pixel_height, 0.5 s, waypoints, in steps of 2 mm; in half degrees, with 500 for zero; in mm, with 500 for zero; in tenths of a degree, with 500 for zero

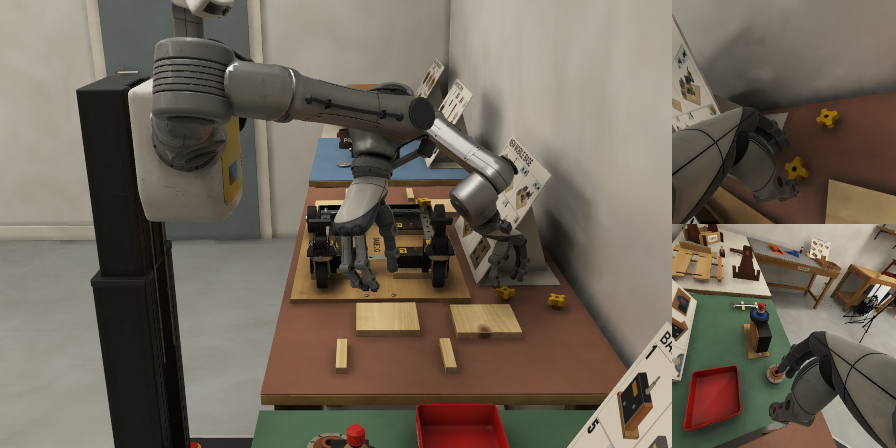R 60 434 1026, 27 96 -5, -64 14 -75, 46, tips 13 19 134, 26 82 136, 7 82 135, -11 44 71. L 362 635 1456, 0 100 0, -78 0 -62, 49, tips 13 -18 134, 26 -84 136, 7 -84 135, -11 -43 71. Base. Camera 1508, -1 33 95, 100 2 0

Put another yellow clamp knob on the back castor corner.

R379271537500501500501t500499500m500500500r500500499 L506286425500500500499t500500500i500500500r500500499 B501501500
